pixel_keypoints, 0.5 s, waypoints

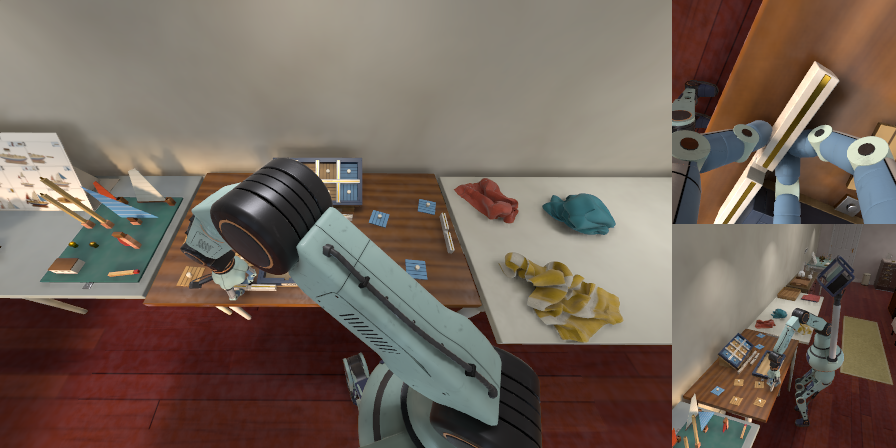R -297 195 715, 0 58 81, 1 -81 58, 8, tips 0 -18 145, 7 7 142, -6 7 142. Base. Camera 713, 0 -58 -82

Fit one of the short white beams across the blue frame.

R392566499405594503408585495t500523488i482486485m519486485 B499500500
